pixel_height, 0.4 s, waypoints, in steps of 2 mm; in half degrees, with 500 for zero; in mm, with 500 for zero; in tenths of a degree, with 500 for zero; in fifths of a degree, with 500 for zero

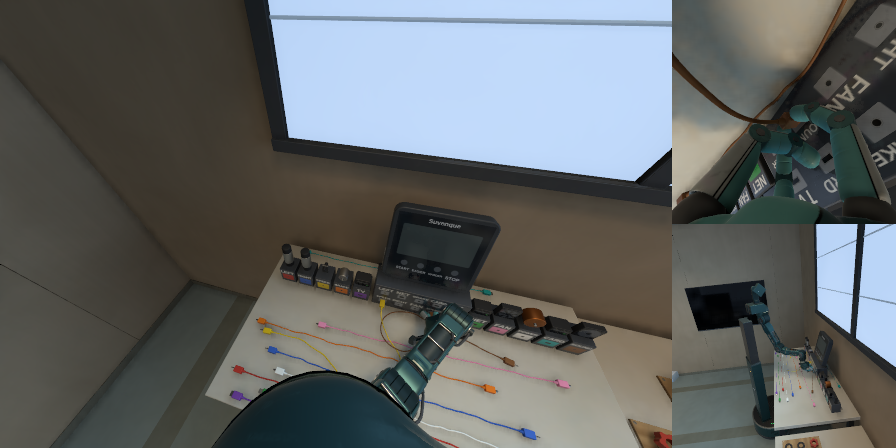R 345 811 325, 19 77 61, 16 -64 75, 25, tips 0 29 107, 15 8 149, -13 8 149. Base. Head -8 45. Camera 848, 0 71 71, 100 0 0

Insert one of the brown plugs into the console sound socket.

R431317019502500502486t500500499i479488488m519488488 B500500500
